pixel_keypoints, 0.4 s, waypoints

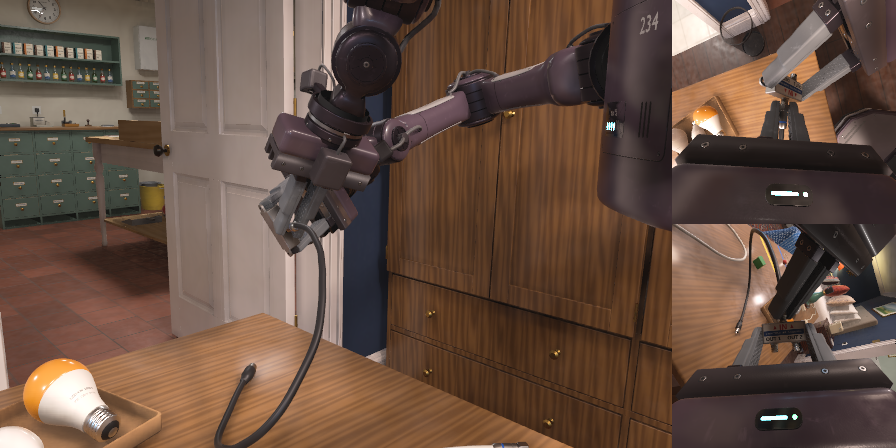R -63 0 670, -43 45 -78, -49 -84 -21, 54. L -53 0 635, -40 80 45, 87 19 45, 11. Base. Camera 294, 1 -98 -20

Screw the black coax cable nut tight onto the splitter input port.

R492441501461528498435466503 L524392530463511497446492504 B501500500
